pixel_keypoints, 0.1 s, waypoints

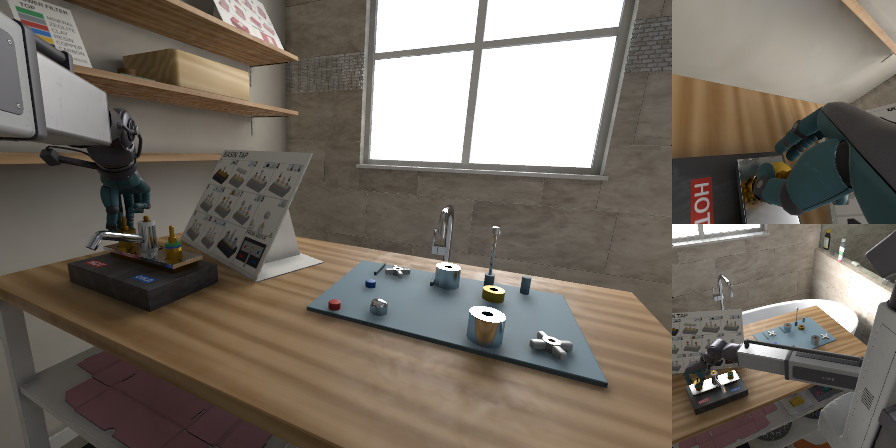R -452 7 688, -4 97 23, -38 -22 90, 25, tips 31 38 115, 24 78 123, 6 79 123, -8 31 77, -18 31 69. Base. Camera 273, 3 -97 -22

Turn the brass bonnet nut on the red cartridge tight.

R283423500286516467294501530t477451503i500500500m500499500r500500501l500501501 B500499499
